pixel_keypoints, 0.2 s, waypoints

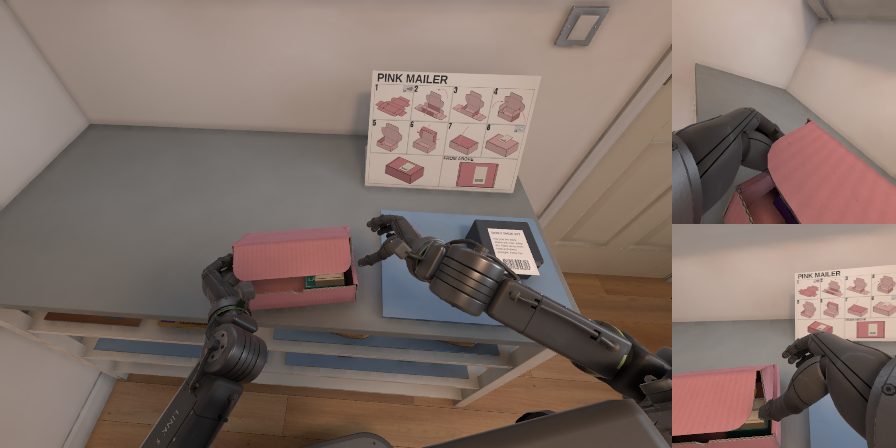R 59 33 551, -68 27 68, 28 -77 58, 68, tips 12 -1 105, 18 80 105, 4 80 106, -11 80 103, -23 78 91. L -188 70 596, 26 -44 86, 95 25 -16, 0, tips 13 -35 104, 17 -46 105, 3 -45 105, -11 -43 102, -23 -41 91. Base. Head -11 50. Camera 623, 0 -64 -77

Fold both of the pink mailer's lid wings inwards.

R576469513519548487521485502t500498500i500501500m500502500r500501500l499504498 L364613504410556503398551505t499474486i499520490m501510495r500501500 B500500500
